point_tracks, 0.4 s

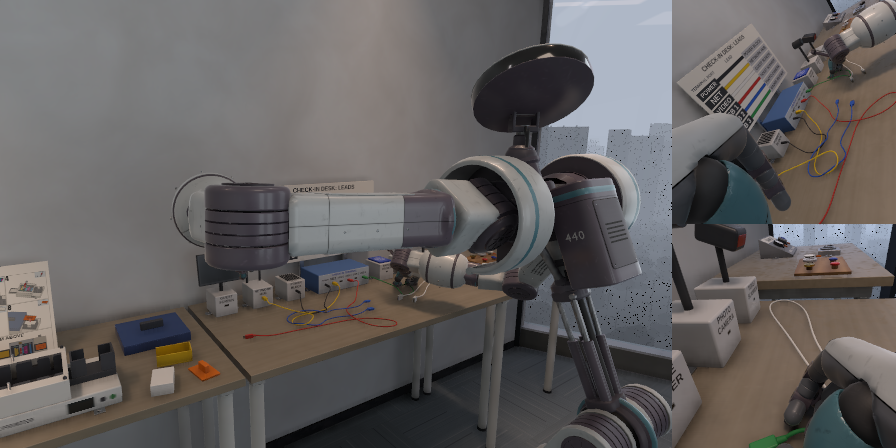R 299 275 1919, -27 71 65, 89 -7 45, 9, tips 24 37 133, 26 79 135, 9 54 93. L -243 123 1171, -1 93 37, -31 35 -89, 10, tips 22 -37 154, 23 -79 155, 9 -55 93. Base. Camera 1425, 0 -98 -18
0: (412.2, 267.1, 1.841)
1: (399.1, 284.9, 1.912)
2: (404.4, 284.0, 1.925)
3: (0.024, 0.037, 0.133)
4: (0.026, 0.079, 0.135)
5: (0.009, 0.054, 0.093)
10: (242.7, 227.2, 1.127)
11: (243.2, 270.4, 1.158)
12: (248.5, 265.6, 1.184)
13: (0.022, -0.037, 0.154)
14: (0.023, -0.079, 0.155)
15: (0.009, -0.055, 0.093)
base: (0.000, 0.000, 0.000)

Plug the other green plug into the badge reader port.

0: (415.0, 266.4, 1.853)
1: (399.5, 284.9, 1.911)
2: (403.6, 283.5, 1.930)
14: (0.022, -0.079, 0.155)
